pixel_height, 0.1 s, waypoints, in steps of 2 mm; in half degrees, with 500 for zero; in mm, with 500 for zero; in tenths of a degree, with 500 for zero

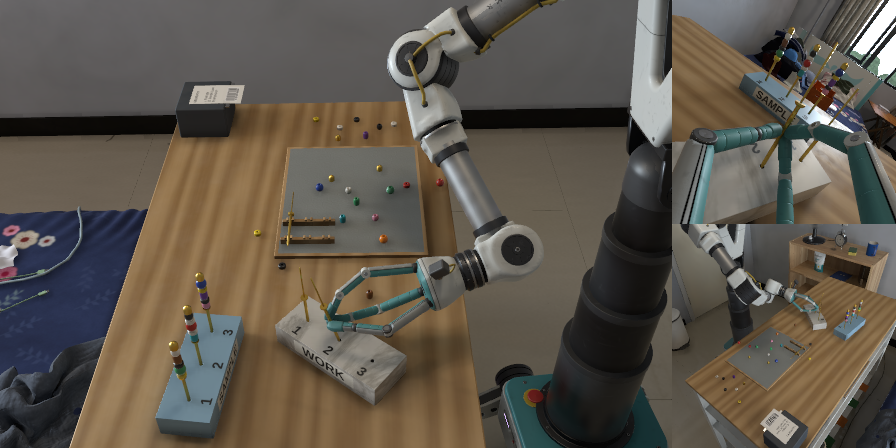R -34 842 734, -95 24 -21, -22 0 98, 2, tips 0 -9 199, 4 5 199, -6 5 199. Base. Camera 1729, -2 66 75, 100 4 0

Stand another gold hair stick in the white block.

R332321442500500499498t500508498i495494497m505495497 B500500500
